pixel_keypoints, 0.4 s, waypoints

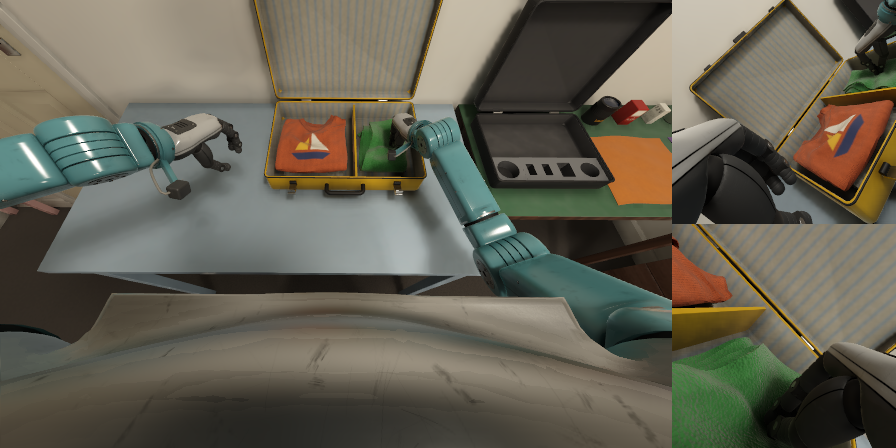R 174 -247 680, -4 17 98, -15 -97 16, 0, tips 13 43 124, 20 49 125, 4 49 124. L -225 -143 475, 10 17 98, -39 91 -12, 28, tips 15 -25 124, 21 -68 125, 4 -69 125. Base. Head 1 66. Camera 553, 0 -41 -91

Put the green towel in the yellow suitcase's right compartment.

R571342501558384501556375501t504512496i499490496m500497499 L352345501390411501399385500t500500500i500500500 B500500500
